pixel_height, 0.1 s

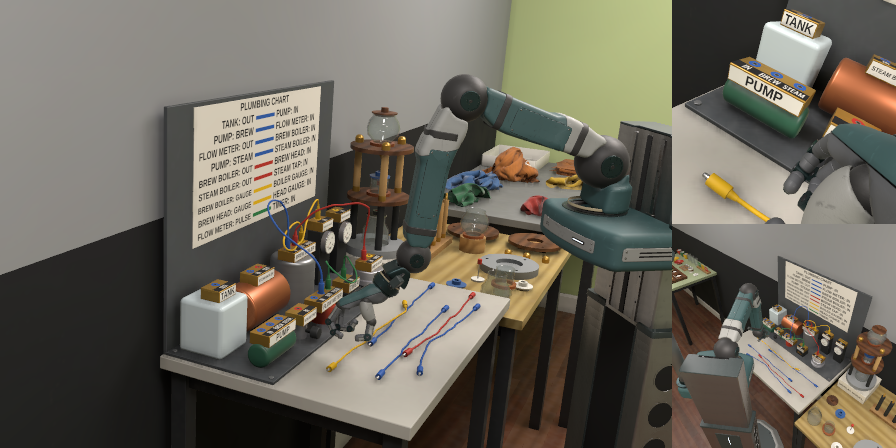R 72 733 1634, -9 93 -35, -94 3 34, 14, tips 17 26 107, 17 68 108, 7 43 74. Base. Camera 777, 2 27 96, 100 -6 0

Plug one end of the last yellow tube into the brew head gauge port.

R362330050515491503499t500500500i500500500m500500500 B500500500
